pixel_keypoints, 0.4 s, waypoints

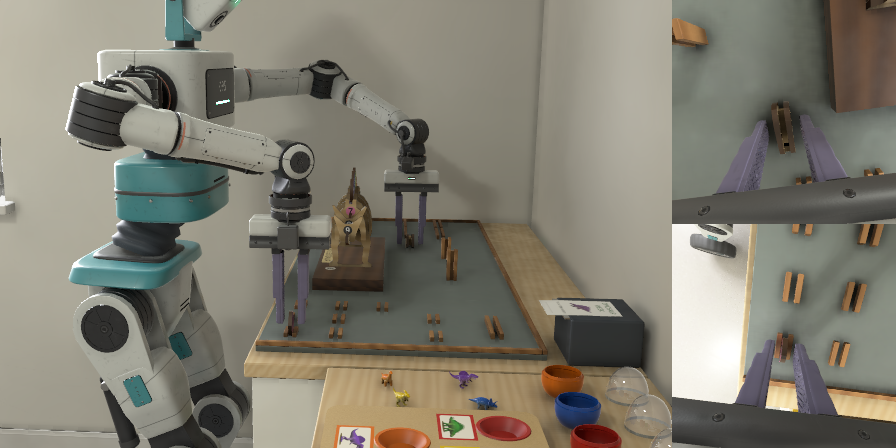R -74 151 1343, -1 98 20, 100 2 -7, 24. L 180 35 1970, 0 98 20, -100 -2 6, 40. Base. Camera 466, 1 -98 -20

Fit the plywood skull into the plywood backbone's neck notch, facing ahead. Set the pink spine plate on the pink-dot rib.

R454529500448633499461634501 L574448500568520499577520501 B500500500
